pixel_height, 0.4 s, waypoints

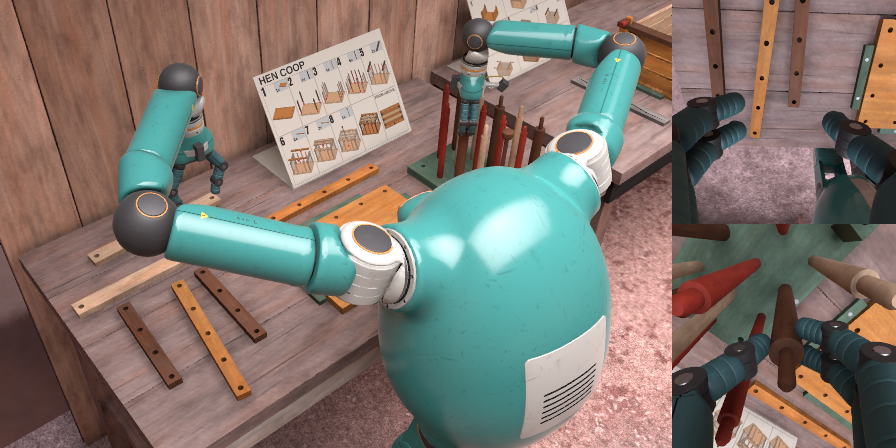R 300 971 1475, -1 100 0, -9 0 -100, 17, tips 0 -17 146, 12 16 147, -12 17 147. L -267 855 1075, -1 100 0, 79 1 62, 56, tips 0 37 146, 12 -36 147, -12 -36 147. Base. Camera 1179, -1 65 76, 100 1 0

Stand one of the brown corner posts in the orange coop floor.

R465115237500500500483t500515493i500491496m500489496 L197194324500500500499t500500500i500500500m500500500 B500500500
